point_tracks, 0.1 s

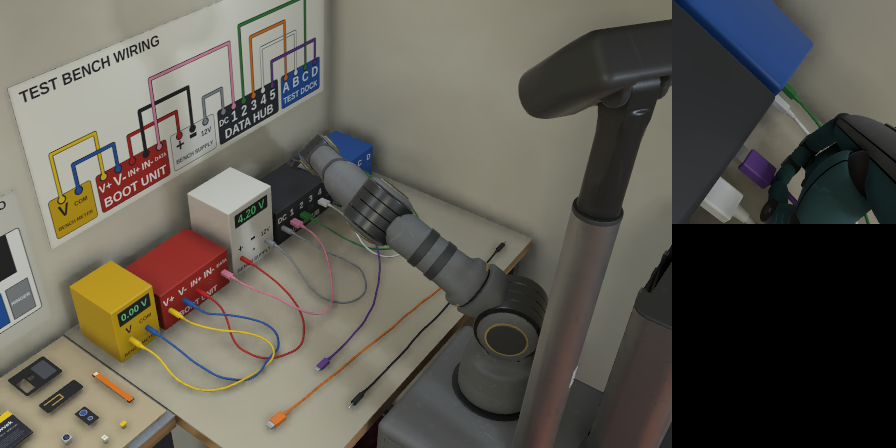R 21 -44 1642, -4 76 65, 66 -47 59, 0, tips 15 33 90, 16 43 92, 6 38 53. Base. Camera 995, 2 -80 -61
0: (347.6, 157.2, 1.564)
1: (341.9, 204.5, 1.636)
2: (347.9, 200.3, 1.648)
3: (0.015, 0.033, 0.090)
4: (0.016, 0.043, 0.092)
5: (0.006, 0.038, 0.053)
base: (0.000, 0.000, 0.000)

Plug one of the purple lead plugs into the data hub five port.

0: (345.1, 156.4, 1.567)
1: (339.4, 203.6, 1.639)
2: (345.4, 199.4, 1.651)
3: (0.019, 0.055, 0.073)
4: (0.021, 0.022, 0.073)
